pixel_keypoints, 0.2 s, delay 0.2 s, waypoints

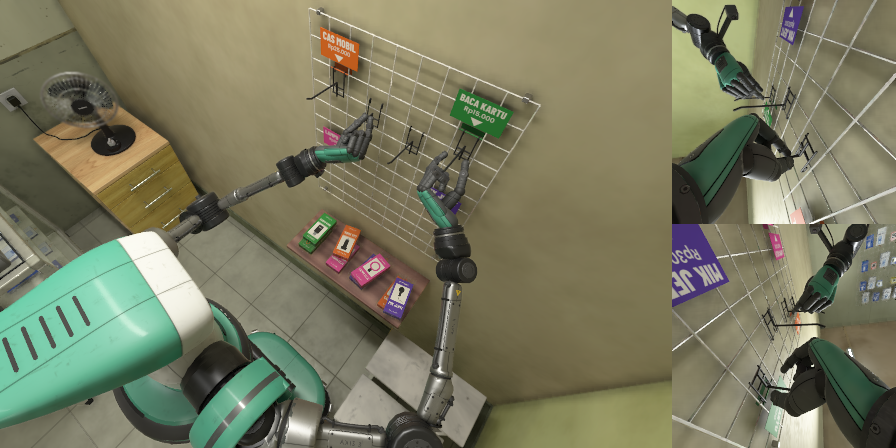R 240 -128 684, 43 -89 -13, -84 -45 31, 18, tips 15 24 124, 15 69 125, 6 43 69, -10 41 61, -21 39 55. L 71 -239 771, 49 -85 -20, -79 -53 31, 0, tips 15 -39 124, 16 -53 126, 6 -45 64, -10 -42 58, -22 -41 52. Base. Camera 1131, 1 -52 -85

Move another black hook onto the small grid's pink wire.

R558513566592446566574435568t500497500i500504500m500499504r500500503l500500504 L492432517513362518520367518t501492498i502507497m500500500r500500500l500501501 B501500500
